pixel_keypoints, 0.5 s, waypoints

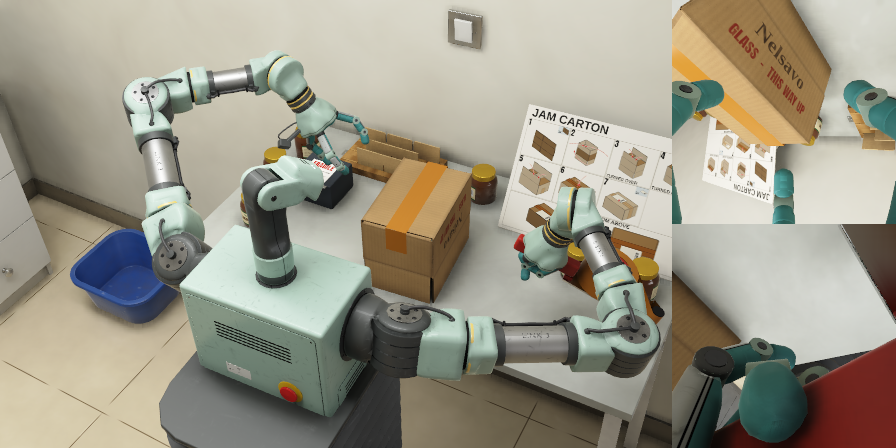R 386 110 1742, -23 58 78, -9 79 -61, 28, tips 0 0 136, -24 -14 88, 31 -21 69. L 19 -150 1873, 57 69 44, -69 11 72, 96, tips 0 56 146, 48 -28 146, -48 -28 147. Base. Camera 1380, -7 -75 -65

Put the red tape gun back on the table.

R707569528683605524684625529t500499500i536533434m448523452 L474387558508456528526410523t500500500i500500500m501501500 B500500500
